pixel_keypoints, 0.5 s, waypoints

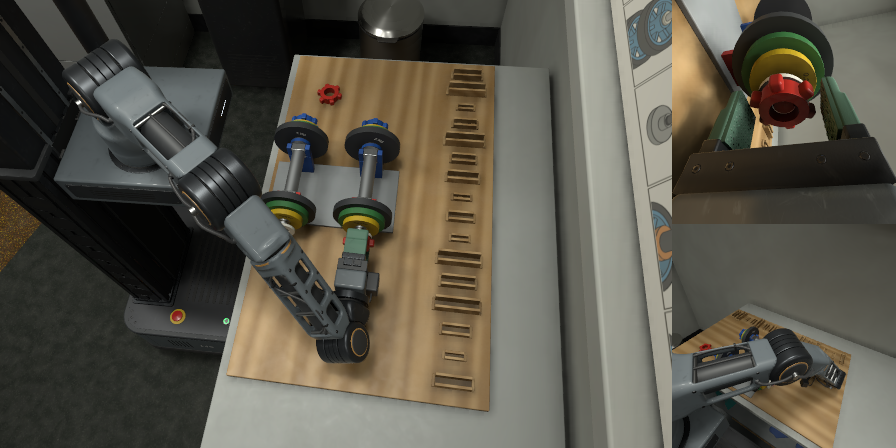R 42 39 1003, 16 -88 44, -8 -45 -89, 67. Base. Camera 1006, -7 -46 -89

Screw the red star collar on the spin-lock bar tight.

R512620500521540492521517509 B500500500
